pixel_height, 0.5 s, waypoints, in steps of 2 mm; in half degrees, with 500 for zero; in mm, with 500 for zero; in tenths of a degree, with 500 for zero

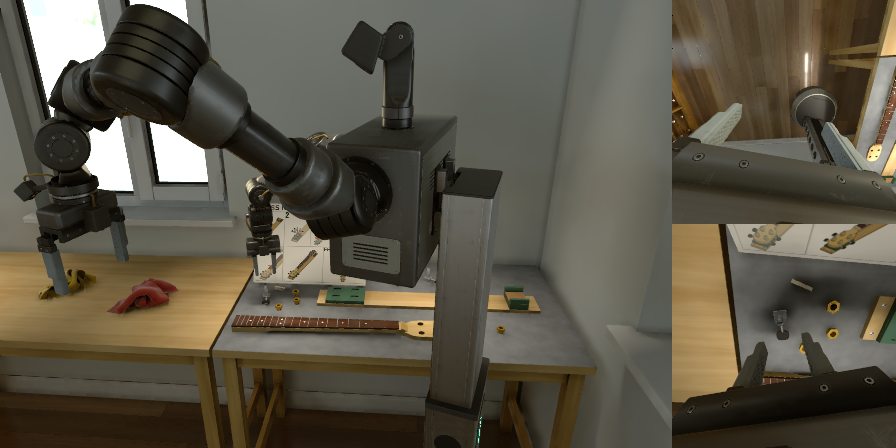R -260 776 1489, 1 100 0, 98 -1 20, 48. L -403 359 706, 0 100 0, 39 0 92, 110. Base. Camera 1692, -1 38 93, 100 2 0

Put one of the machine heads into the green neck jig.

R264278439501513501497 L092269666 B500500500
